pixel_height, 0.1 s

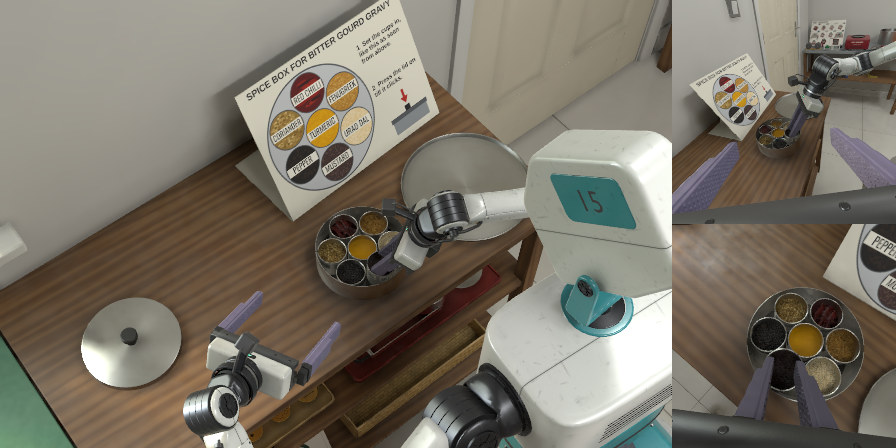R 55 1706 1009, -41 90 17, 37 0 93, 29. L -96 1463 765, 41 44 80, 90 -4 -44, 128. Base. Camera 1785, -2 84 54, 100 2 0

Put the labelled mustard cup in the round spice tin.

R382263066500500500502 L294315322 B500500500
